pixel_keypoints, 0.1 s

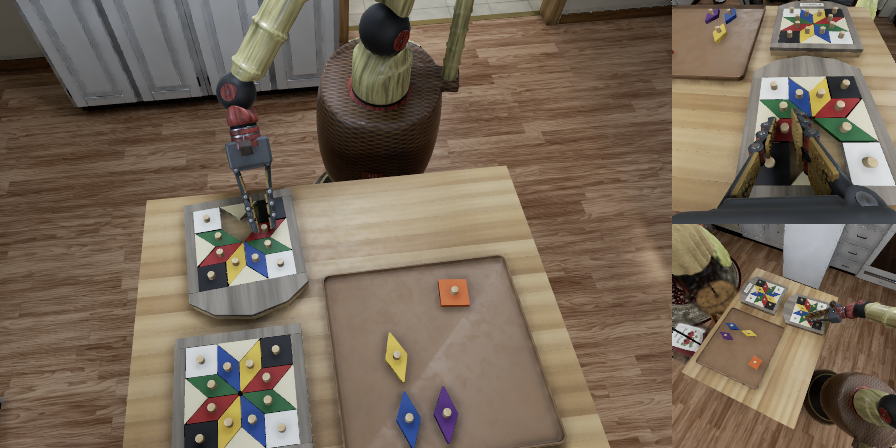R -160 -8 1160, 17 96 21, -97 20 -12, 25. Base. Camera 1025, -1 -54 -84

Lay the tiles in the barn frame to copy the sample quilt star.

R417409485442486485415494483 B500500500
